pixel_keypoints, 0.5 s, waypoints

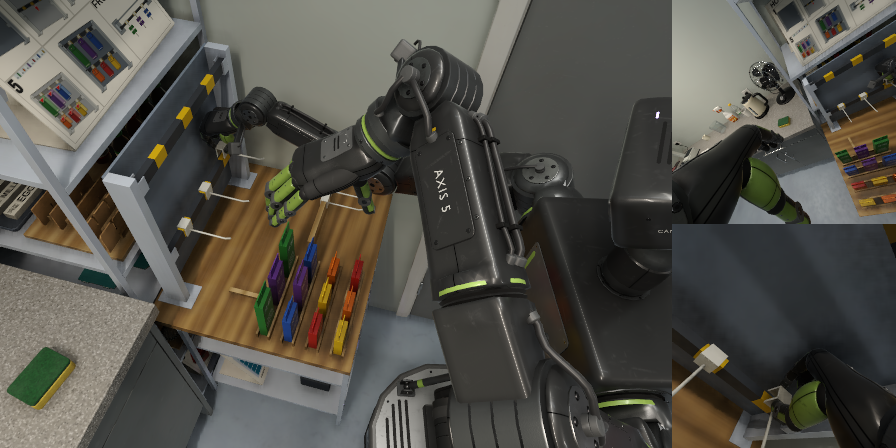R -291 -193 1148, -11 38 92, -96 -29 0, 8, tips 15 30 124, 15 61 125, 7 45 63, -10 43 56, -22 42 51. L -16 -25 591, -4 59 80, 100 3 2, 96, tips 15 12 123, 21 -106 124, 4 -106 125, -13 -107 122, -28 -104 102. Base. Camera 1044, 4 -59 -80

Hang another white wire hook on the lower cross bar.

R379355520389397519382393519t501512496i502488496m500500500r500499500l501499500 L488367500 B500500500
